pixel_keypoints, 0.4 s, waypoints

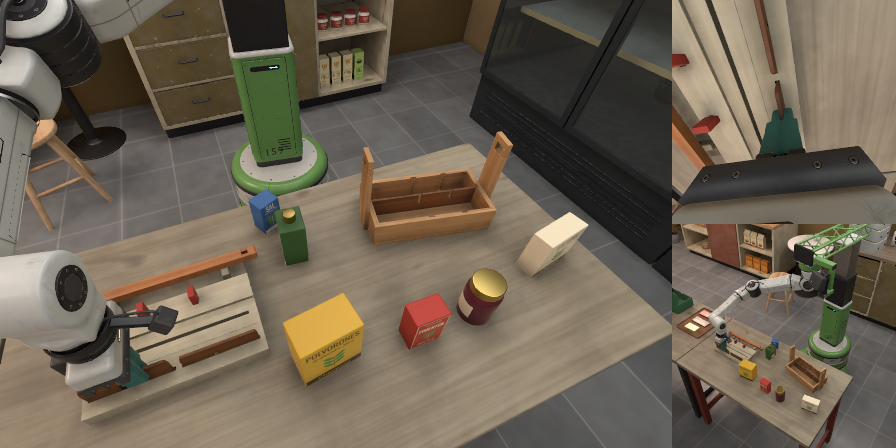R -288 215 506, 1 67 75, 38 69 -62, 4. Base. Camera 571, -1 -66 -75

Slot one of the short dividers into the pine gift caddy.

R239622402290677419290697423 B500500500
